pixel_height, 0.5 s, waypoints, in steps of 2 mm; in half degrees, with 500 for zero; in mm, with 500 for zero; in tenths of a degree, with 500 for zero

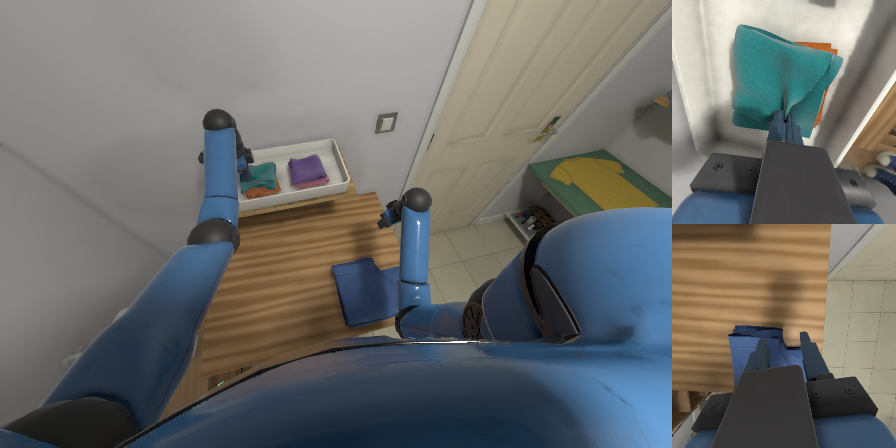R 188 687 456, -14 94 31, 91 0 42, 45. L -313 573 574, -3 99 14, 25 14 -96, 4. Base. Camera 1750, 0 84 55, 100 0 0

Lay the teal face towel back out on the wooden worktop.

R386221531 L231138670566500518501 B500500500
